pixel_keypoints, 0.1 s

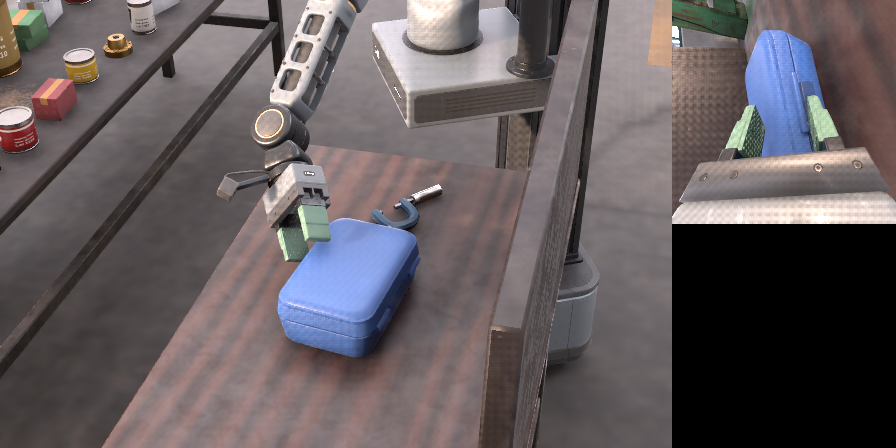R -42 27 1406, 22 87 -45, -48 50 73, 51. Camera 923, -4 -81 -59

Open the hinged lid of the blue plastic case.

R454412495481502496460536494
